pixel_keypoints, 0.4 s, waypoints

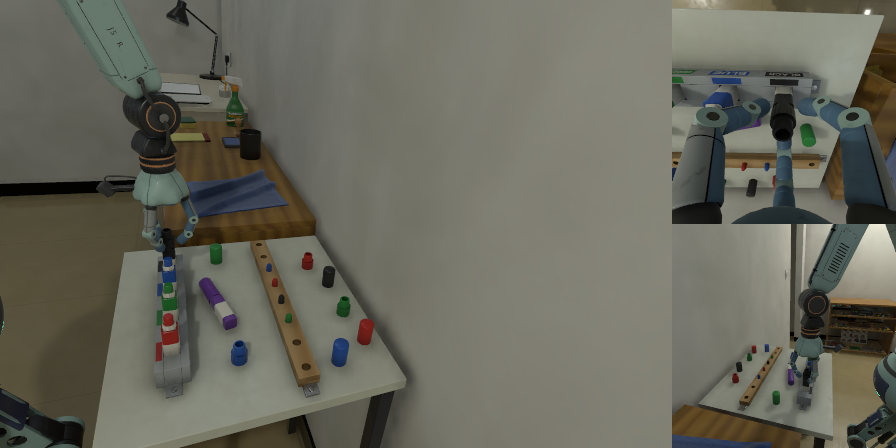R -339 30 774, -10 88 47, 13 -45 88, 34, tips 0 -25 147, 22 13 146, -22 13 147. Base. Camera 519, 11 -88 -46

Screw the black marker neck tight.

R325438500338531508325511492t500499500i500500500m500500500 B500500500
